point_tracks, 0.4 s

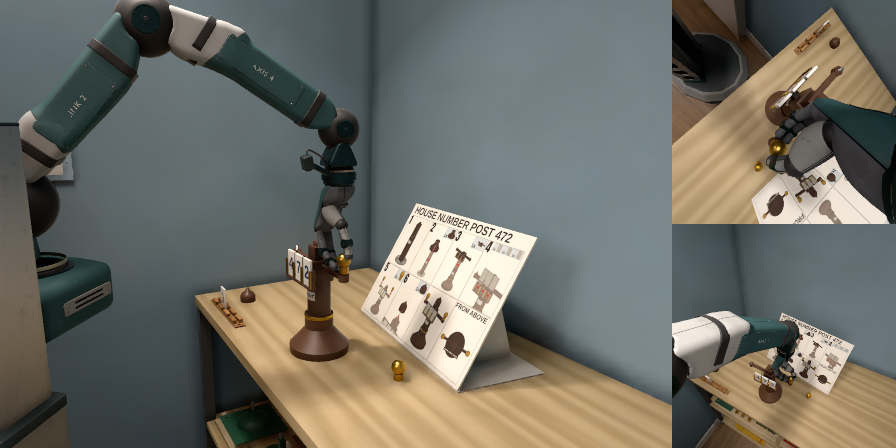R 11 63 928, 32 88 -35, -42 46 78, 30, tips 16 24 124, 24 69 125, 7 69 125. Base. Camera 1278, 0 -98 -19
0: (320.8, 200.8, 0.970)
1: (347.1, 251.4, 0.909)
2: (335.5, 262.4, 0.947)
3: (0.016, 0.024, 0.124)
4: (0.024, 0.069, 0.125)
5: (0.007, 0.069, 0.125)
base: (0.000, 0.000, 0.000)

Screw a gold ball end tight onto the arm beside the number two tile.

0: (316.6, 201.3, 0.964)
1: (347.8, 251.4, 0.910)
2: (334.0, 262.8, 0.946)
3: (0.015, 0.024, 0.124)
4: (0.024, 0.068, 0.125)
5: (0.006, 0.069, 0.125)
